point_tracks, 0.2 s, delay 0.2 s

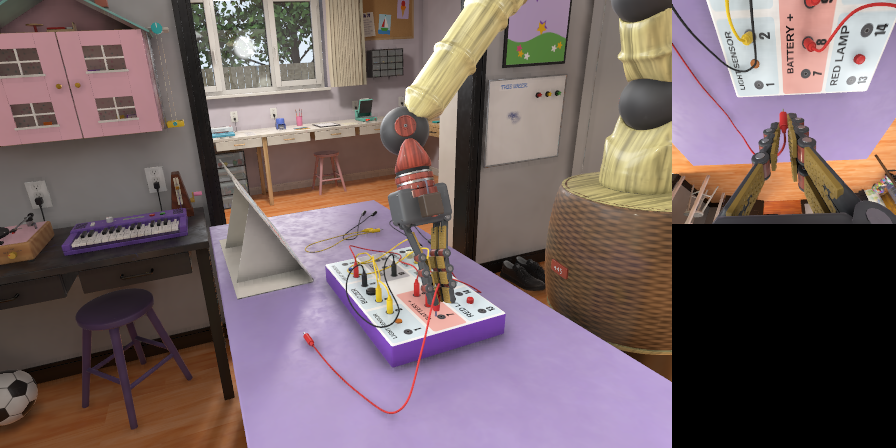R 171 114 698, 20 98 -3, 94 -18 30, 10. Base. Camera 490, -6 -94 -34
0: (422.2, 221.1, 0.701)
1: (428.9, 293.4, 0.693)
2: (444.6, 289.2, 0.702)
base: (0.000, 0.000, 0.000)

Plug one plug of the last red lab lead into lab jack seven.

0: (436.0, 191.2, 0.728)
1: (433.5, 260.3, 0.723)
2: (448.5, 259.4, 0.721)
